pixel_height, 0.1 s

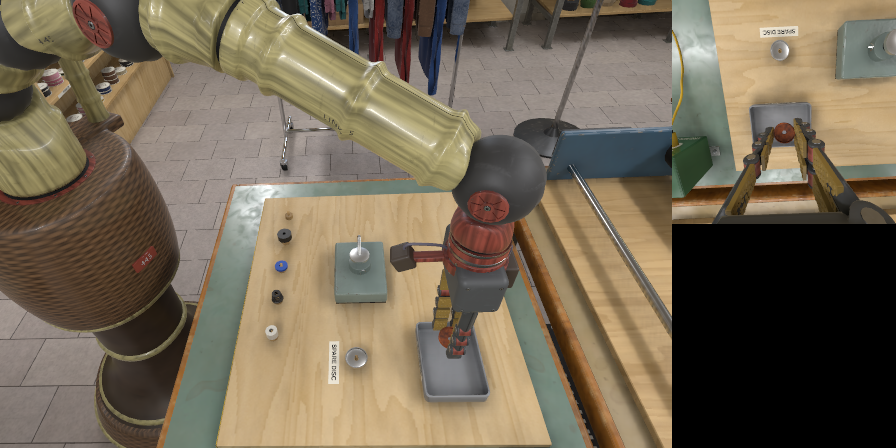R 133 532 305, -1 100 1, 2 -1 100, 32. Camera 623, -4 71 71, 100 6 0

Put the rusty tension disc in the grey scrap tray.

R455339082499500499496
